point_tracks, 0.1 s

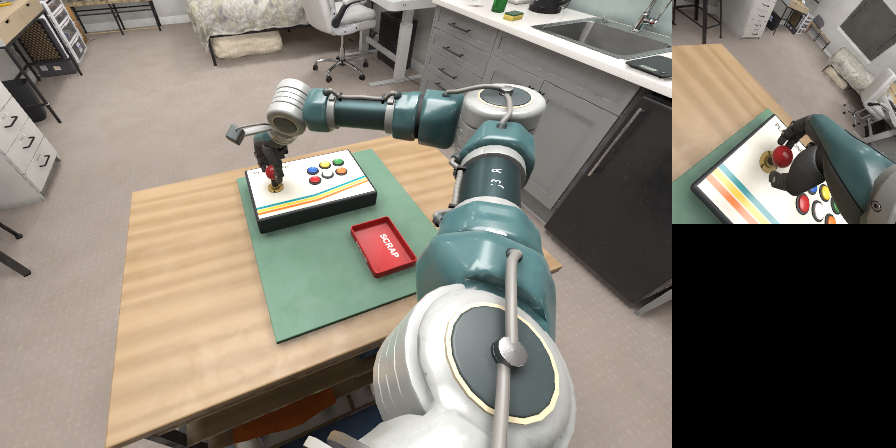R -150 -123 715, 0 68 73, -57 -60 56, 41, tips 15 18 125, 24 75 125, 6 75 125, -10 40 65, -22 40 59. Head -56 47. Camera 559, 0 -68 -74
0: (263.1, 124.5, 0.628)
1: (277.8, 177.8, 0.698)
2: (266.0, 164.8, 0.732)
3: (0.015, 0.018, 0.125)
4: (0.024, 0.075, 0.125)
5: (0.006, 0.075, 0.125)
6: (-0.010, 0.040, 0.065)
7: (-0.022, 0.040, 0.059)
head: (-0.985, 0.824)

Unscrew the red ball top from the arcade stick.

0: (262.8, 124.3, 0.628)
1: (272.1, 179.1, 0.695)
2: (271.4, 163.4, 0.736)
3: (0.014, 0.018, 0.125)
7: (-0.022, 0.039, 0.059)
